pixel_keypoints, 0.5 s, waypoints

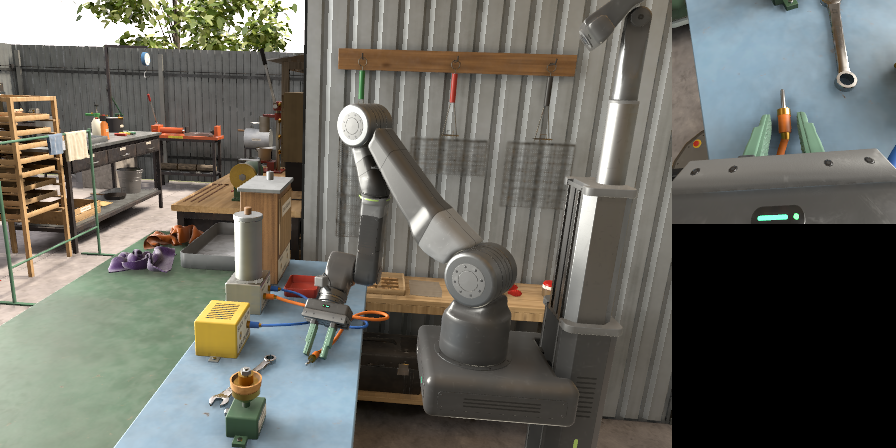R -48 300 1210, -28 84 -46, -93 -12 35, 32. Base. Camera 618, 3 -97 -26

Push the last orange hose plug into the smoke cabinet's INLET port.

R494619500483690505475687496 B500500500
